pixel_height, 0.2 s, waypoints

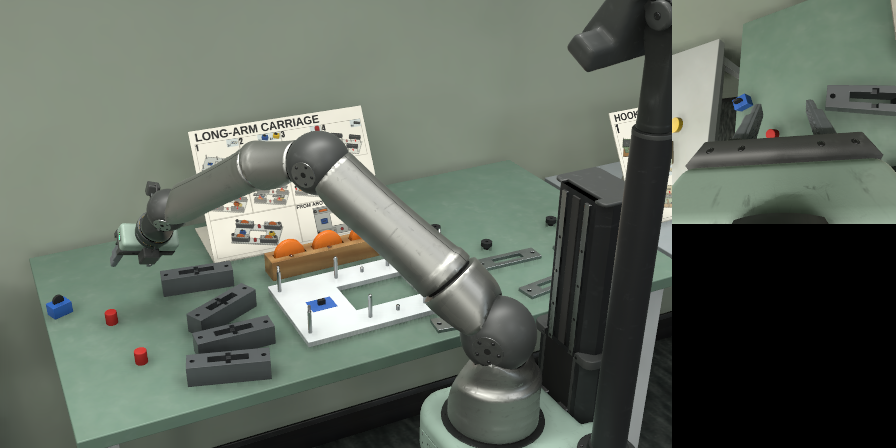R -430 847 1551, -49 72 49, 85 27 45, 62. Base. Camera 959, -1 45 89, 100 3 0

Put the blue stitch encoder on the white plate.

R106263105513490499500 B500500500
